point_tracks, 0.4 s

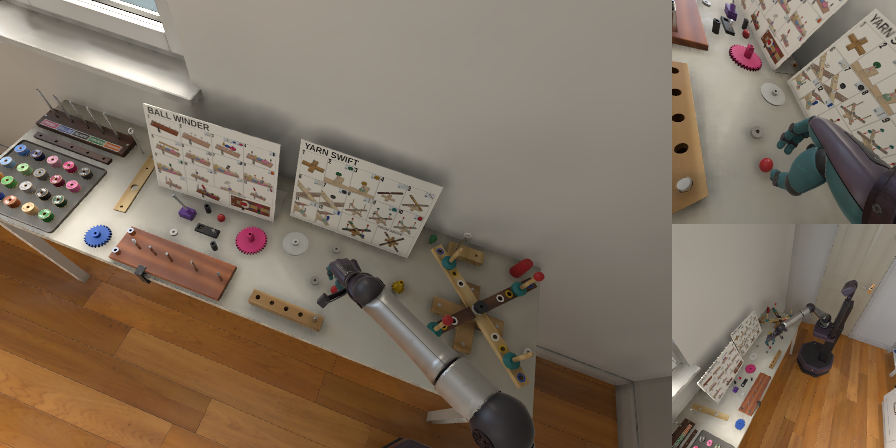R 2 174 1051, -10 50 86, -35 -82 44, 31, tips 15 24 125, 24 70 125, 6 70 126, -10 40 66, -21 39 59. Base. Camera 1058, 10 -50 -86
0: (340.4, 265.7, 0.948)
1: (338.9, 290.0, 1.039)
2: (332.7, 274.4, 1.062)
3: (0.015, 0.024, 0.125)
4: (0.024, 0.070, 0.125)
5: (0.006, 0.070, 0.126)
6: (-0.010, 0.040, 0.066)
7: (-0.021, 0.039, 0.059)
base: (0.000, 0.000, 0.000)

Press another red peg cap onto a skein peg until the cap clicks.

0: (340.3, 266.0, 0.951)
1: (338.8, 290.2, 1.042)
2: (332.6, 274.5, 1.065)
5: (0.006, 0.069, 0.126)
